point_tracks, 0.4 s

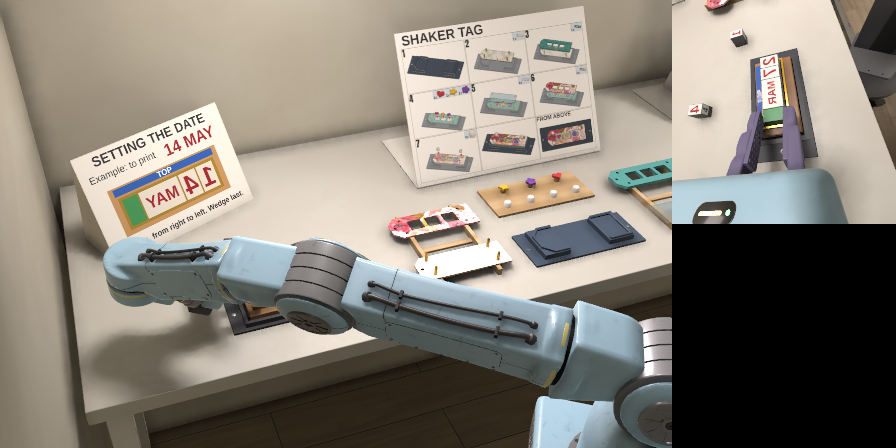R -132 114 1237, 81 24 53, 33 57 -75, 23. Base. Camera 885, 0 -80 -60
0: (181.2, 280.4, 1.174)
1: (247.9, 286.8, 1.254)
2: (254.6, 304.2, 1.221)
base: (0.000, 0.000, 0.000)

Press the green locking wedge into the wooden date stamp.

0: (181.6, 282.6, 1.177)
1: (248.8, 290.8, 1.253)
2: (253.9, 304.3, 1.228)
